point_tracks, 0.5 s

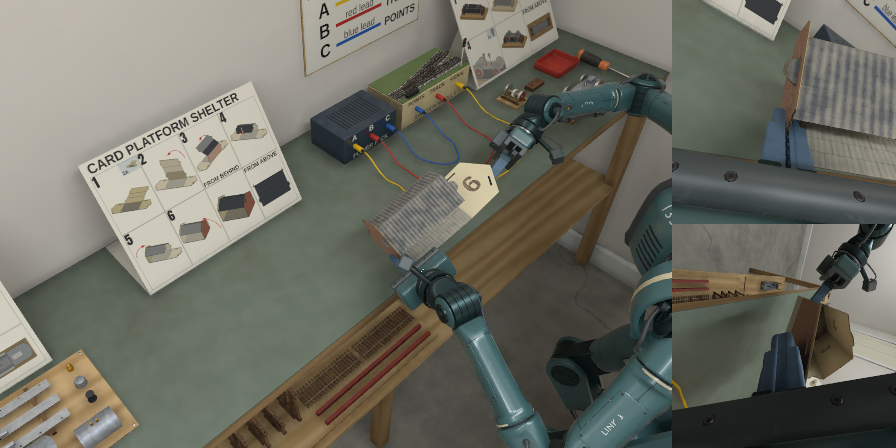R 311 -83 1306, -62 77 -13, -1 -17 -98, 0. L 121 68 1229, -40 -33 85, 76 -63 11, 1. Base. Camera 1894, -2 -70 -71
0: (518.0, 139.3, 1.321)
1: (483.4, 184.2, 1.316)
2: (485.5, 181.9, 1.296)
10: (429.4, 283.1, 1.126)
11: (401.0, 254.3, 1.230)
12: (392.8, 261.2, 1.228)
base: (0.000, 0.000, 0.000)

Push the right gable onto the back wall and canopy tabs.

0: (499.8, 131.8, 1.284)
1: (464.0, 177.8, 1.279)
2: (465.8, 175.4, 1.259)
10: (429.4, 283.2, 1.126)
11: (401.4, 254.0, 1.230)
12: (392.5, 261.6, 1.227)
